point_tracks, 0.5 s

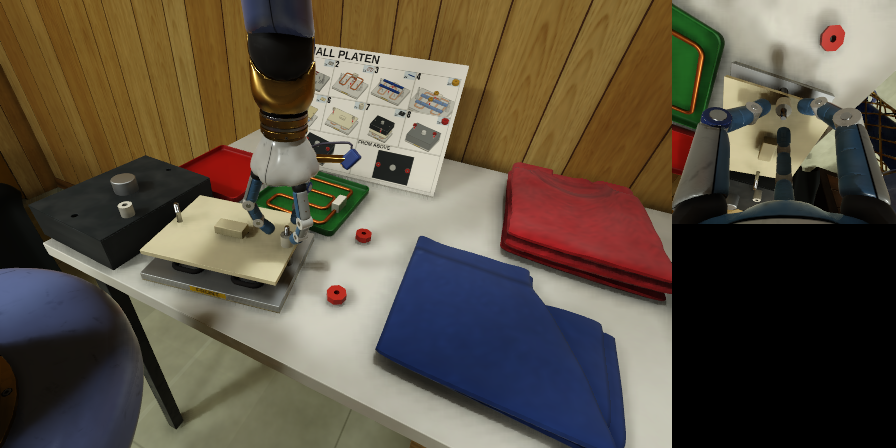R -76 2 524, -7 80 60, -43 52 -74, 36, tips 0 -26 147, 23 13 147, -23 13 147. Camera 416, 7 -80 -60
0: (284.0, 152.8, 0.452)
1: (295.3, 215.2, 0.545)
2: (275.7, 234.4, 0.503)
3: (0.000, -0.026, 0.147)
4: (0.023, 0.013, 0.147)
5: (-0.023, 0.013, 0.147)

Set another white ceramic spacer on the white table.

0: (283.9, 166.9, 0.465)
1: (295.1, 225.4, 0.558)
2: (275.9, 244.9, 0.517)
3: (0.000, -0.026, 0.146)
5: (-0.023, 0.013, 0.146)
